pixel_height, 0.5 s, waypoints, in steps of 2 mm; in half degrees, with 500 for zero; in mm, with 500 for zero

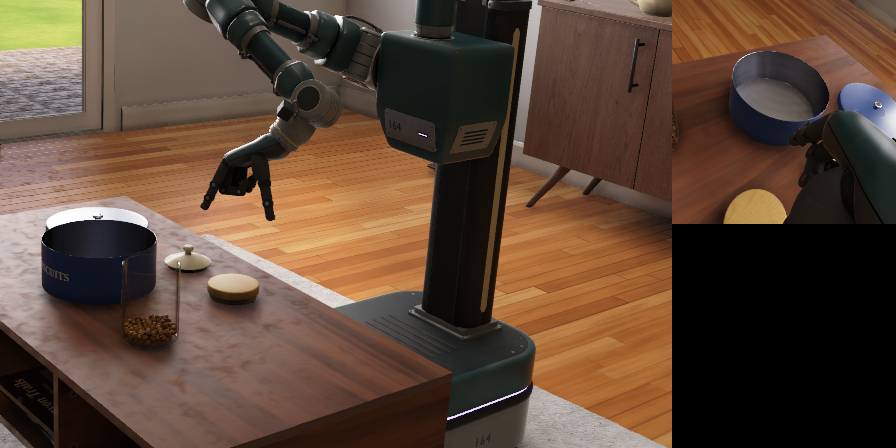R -124 598 1807, -9 95 -31, -96 0 29, 72, tips 15 -12 123, 15 106 124, 6 44 74, -10 40 66, -22 39 59. Camera 1182, 2 32 95, 100 -7 0

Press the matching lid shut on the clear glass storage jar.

R235259246500500500499t500500500i500500500m500500500r500500500l500500500
